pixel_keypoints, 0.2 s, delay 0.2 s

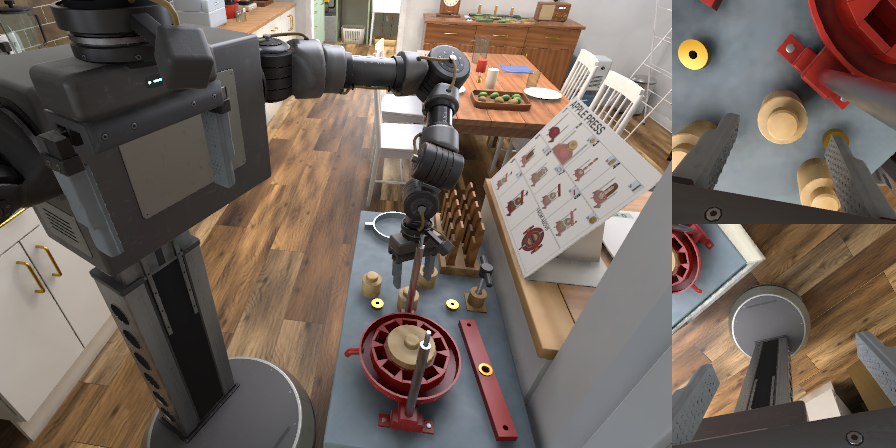R -142 -19 333, -1 80 60, -53 50 -68, 110. L 180 128 909, 3 87 50, -94 19 -28, 69. Base. Camera 1502, 1 -80 -60

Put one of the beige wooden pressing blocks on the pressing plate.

R294246500 L576534526557603523589589523 B500500500
